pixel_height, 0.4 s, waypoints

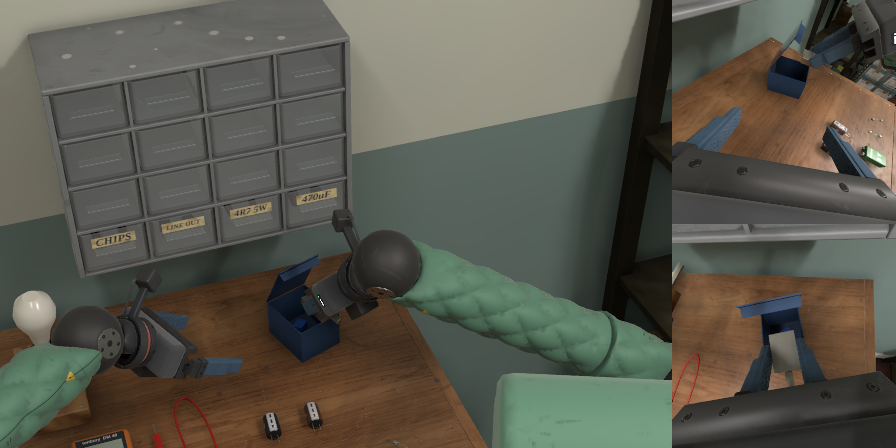R -42 1072 1219, -42 75 52, 77 0 63, 33. L -203 1071 1131, 60 57 56, 69 0 -73, 110. Camera 1176, -1 61 79, 100 2 0

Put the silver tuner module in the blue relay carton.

R304295088501505500467 L204342105
